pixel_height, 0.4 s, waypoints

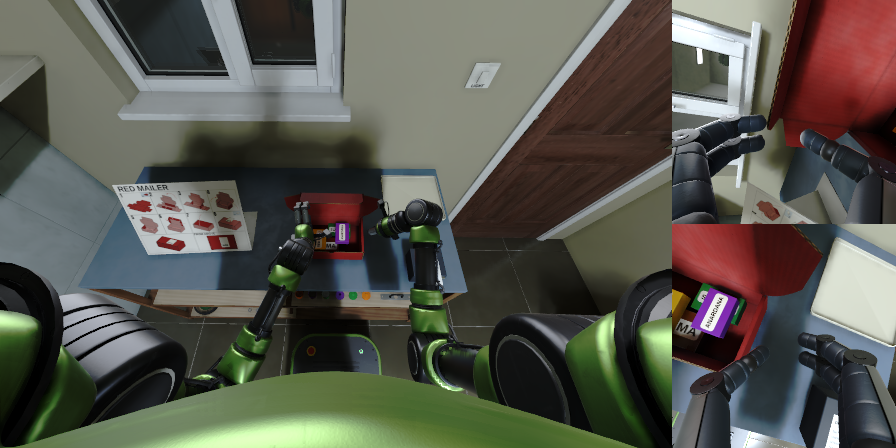R 162 744 425, -3 87 50, 90 -20 40, 31, tips 0 -25 145, 12 23 146, -12 23 146. L -99 672 443, -3 15 99, 15 98 -14, 33, tips 0 25 129, 12 -25 131, -12 -26 131. Base. Camera 911, 0 87 50, 100 0 0

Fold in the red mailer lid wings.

R392204222533452490501t500500500i500500500m500500500 L275203250445511461499t500500500i500501500m500503500 B500500500
